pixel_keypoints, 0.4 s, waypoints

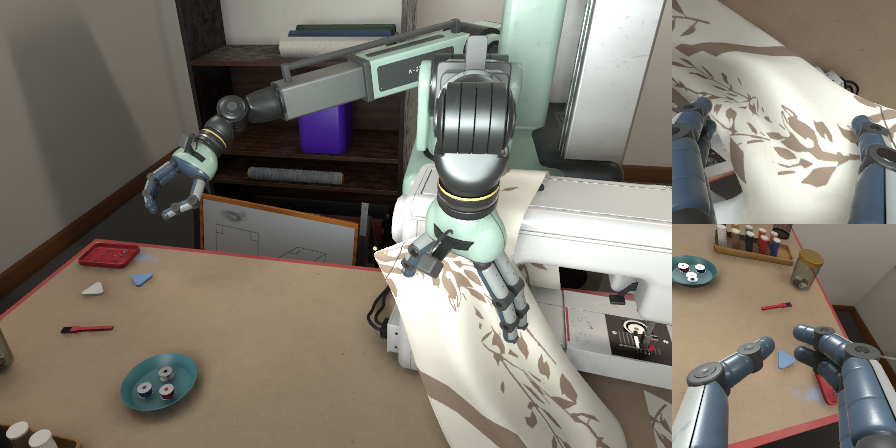R -332 -31 934, -48 80 -35, -88 -44 19, 17, tips 0 -17 145, 12 16 146, -12 17 146. L 150 86 600, 11 74 67, -73 -39 55, 126, tips 0 74 145, 12 -74 147, -12 -74 147. Camera 573, -4 -87 -50

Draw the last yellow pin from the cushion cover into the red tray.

R385388448372470429349458418t500500500i500500500m500501500 L627494501572563501677649500t500500501
